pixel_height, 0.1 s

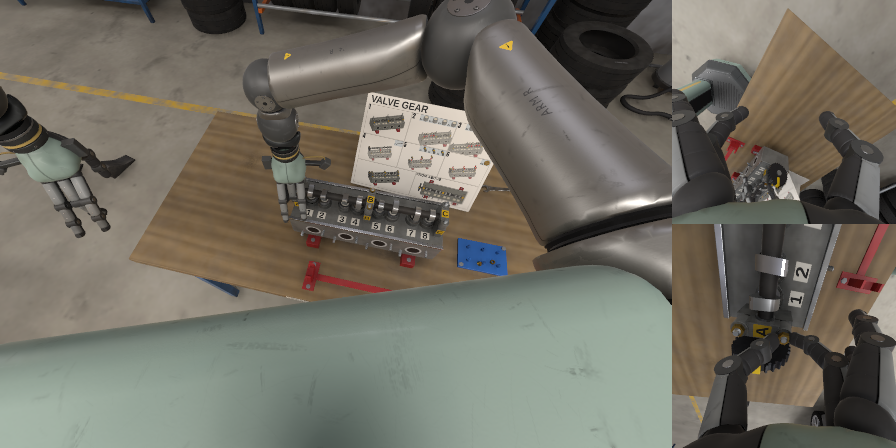R -106 584 387, 0 100 0, 3 0 -100, 8, tips 0 -14 145, 23 78 145, 0 12 146, -23 83 143. L -503 468 309, -1 100 0, -29 0 96, 83, tips 0 52 145, 23 -102 130, 0 -49 146, -23 -102 129. Base. Camera 783, 0 90 44, 100 0 0

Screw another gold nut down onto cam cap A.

R295190199500551500492t500506498i500500500m500491497r500500500 L101190315500500500501t500500500i500500500m500500500r500501501 B500500500
